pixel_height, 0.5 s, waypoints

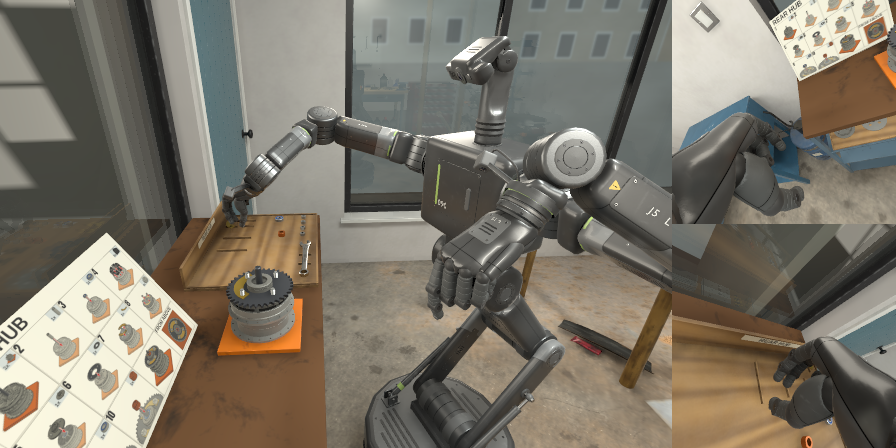R -297 463 998, -6 98 18, -82 -15 55, 19, tips 15 30 125, 24 63 125, 6 64 126, -10 40 66, -22 39 59. L 167 316 408, 0 100 1, 93 0 38, 33, tips 15 -14 124, 15 -80 125, 6 -43 74, -10 -40 66, -21 -39 60. Base. Camera 617, 0 43 90, 100 0 0

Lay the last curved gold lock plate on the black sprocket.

R232209109500500499500t500500500i500500500m500500500r500500500l500500500 L458303301500500500499t499500500m500500500r500500500l500500500 B500500500
